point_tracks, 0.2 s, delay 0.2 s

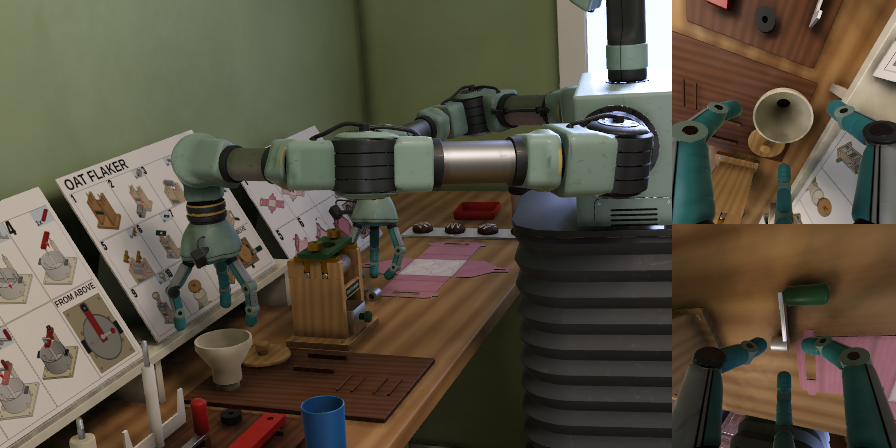R 74 92 2111, -1 100 1, 88 0 48, 45, tips 0 -31 147, 27 15 146, -26 15 146. L -182 137 1691, 9 96 25, -90 18 -40, 106, tips 0 62 147, 53 -31 147, -52 -30 147. Base. Camera 670, -9 -97 -25
0: (373.8, 208.8, 2.109)
1: (358.6, 271.1, 2.095)
2: (387.8, 270.4, 2.126)
3: (0.000, -0.031, 0.147)
4: (0.027, 0.015, 0.146)
5: (-0.026, 0.015, 0.146)
10: (208.8, 237.2, 1.661)
11: (179.0, 320.6, 1.666)
12: (255.4, 302.8, 1.717)
13: (0.000, 0.062, 0.147)
14: (0.053, -0.031, 0.147)
15: (-0.052, -0.030, 0.147)
base: (0.000, 0.000, 0.000)

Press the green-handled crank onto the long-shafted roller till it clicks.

0: (372.6, 206.7, 2.102)
1: (366.0, 270.0, 2.077)
2: (378.9, 267.5, 2.137)
4: (0.027, 0.016, 0.146)
5: (-0.027, 0.015, 0.146)
10: (208.8, 237.3, 1.661)
11: (178.9, 320.6, 1.666)
12: (255.5, 302.8, 1.717)
15: (-0.053, -0.030, 0.147)
